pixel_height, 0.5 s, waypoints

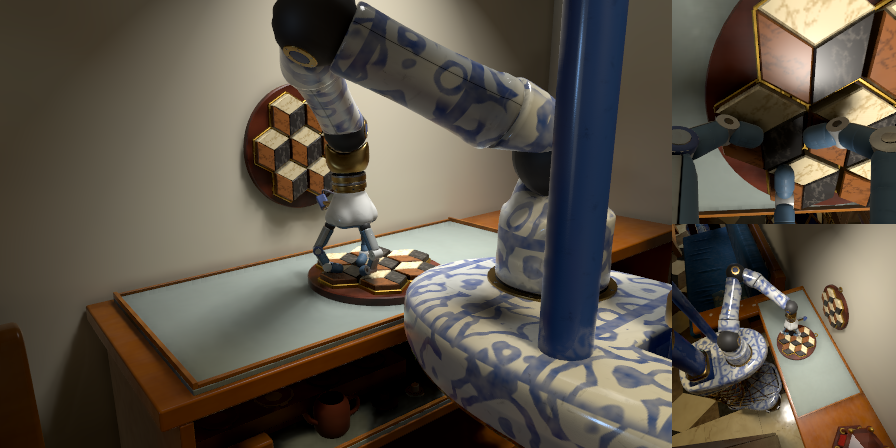R 26 333 939, 5 100 0, 100 -5 8, 38, tips 0 -28 132, 23 13 133, -23 14 133. Base. Camera 374, -1 25 97, 100 3 0

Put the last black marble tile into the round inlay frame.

R354265050500500500509t500496500i504502500m496502500 B500500500
